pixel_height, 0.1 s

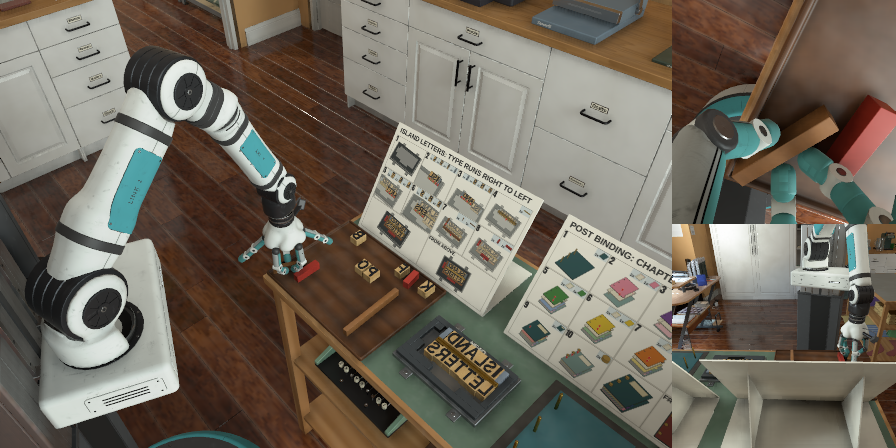R -169 1030 965, 0 100 0, 22 0 -97, 20, tips 0 -18 147, 112 -37 129, 11 14 146, -11 15 147, -112 -36 130. Base. Camera 1057, -3 68 73, 100 5 0

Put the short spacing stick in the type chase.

R288263027500500500493t500505500i501500499m498497500r503497500l499500499 B500500500
